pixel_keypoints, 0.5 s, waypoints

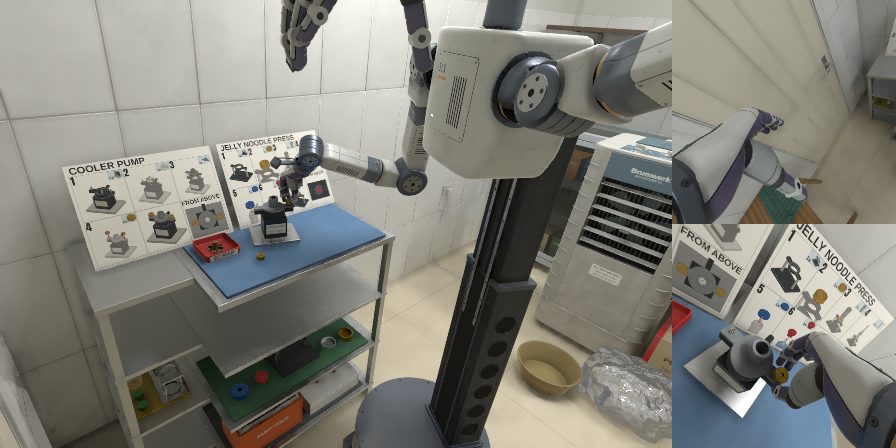R -150 -77 1278, -6 88 48, -53 -43 73, 26, tips 14 26 124, 24 68 125, 6 67 125, -9 42 56, -22 42 51. L 23 -148 348, -6 88 47, 97 -5 22, 96, tips 15 12 123, 21 -106 124, 4 -106 125, -13 -107 122, -28 -104 102. Camera 676, 6 -88 -47

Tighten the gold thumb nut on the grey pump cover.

R453411500456464510451462490t503521494i498490497m500492497r499498504l501498505 L539080502585252501460244501
